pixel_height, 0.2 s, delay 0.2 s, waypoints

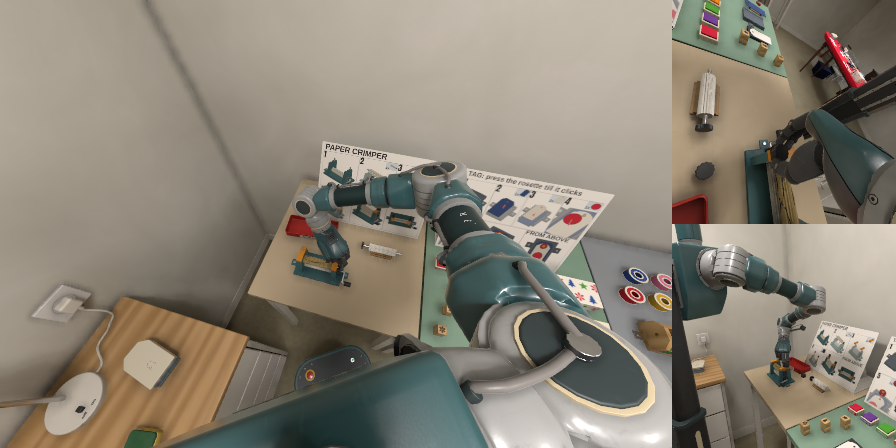R 3 673 306, -1 100 0, 64 1 -77, 20, tips 16 29 124, 24 64 125, 6 65 124, -10 43 56, -22 42 51. Base. Head -17 57. Camera 779, 0 84 54, 100 0 0

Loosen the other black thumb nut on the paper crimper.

R336255106500442499501t501500500i500501501m500501500r500500500l501498502 B500500500
